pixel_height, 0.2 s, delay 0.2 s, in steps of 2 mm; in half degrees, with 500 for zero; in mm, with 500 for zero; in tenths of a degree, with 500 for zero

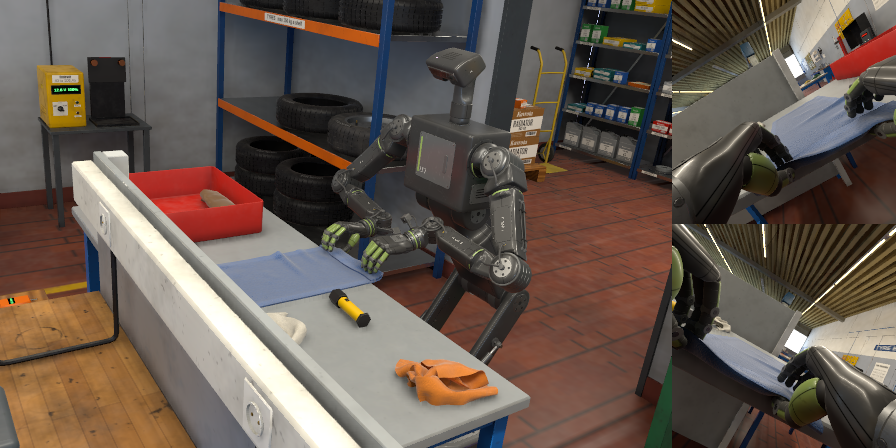R 57 807 1880, -53 66 -54, -57 -74 -35, 22, tips 16 30 123, 21 67 125, 4 68 125, -12 65 122, -28 67 109. L 157 796 1765, -53 84 -12, 72 53 45, 4, tips 15 -37 124, 21 -56 125, 4 -56 125, -12 -52 122, -28 -53 109. Base. Camera 1670, 3 36 93, 100 -8 0

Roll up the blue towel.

R333251431501500497496t500501501i500497501m500497501r500496500l500498500 L367266437500500500496t501493498i500502499m500502499r500500500l500500500 B500500500
